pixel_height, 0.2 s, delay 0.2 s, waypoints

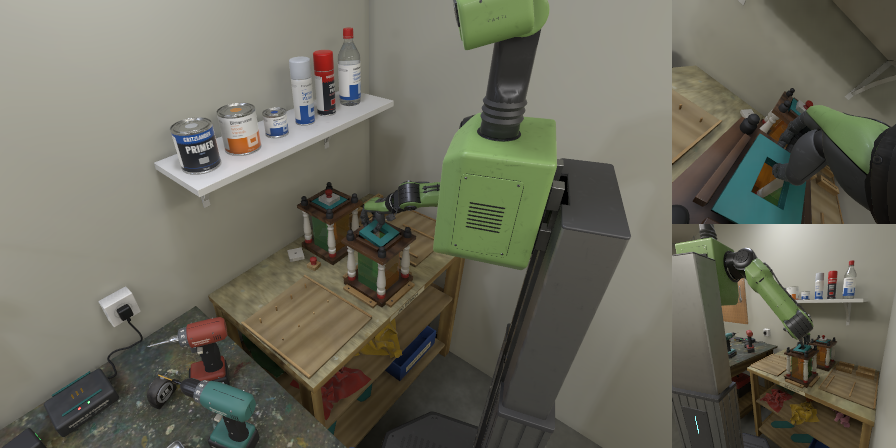R 80 829 1131, -10 98 17, -72 -19 67, 20, tips 15 29 124, 23 65 125, 6 65 125, -10 38 59. Base. Camera 1067, -3 58 81, 100 5 0

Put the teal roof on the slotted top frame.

R371226237500500500486t503525491i498488496m499489495r500500500 B500500500
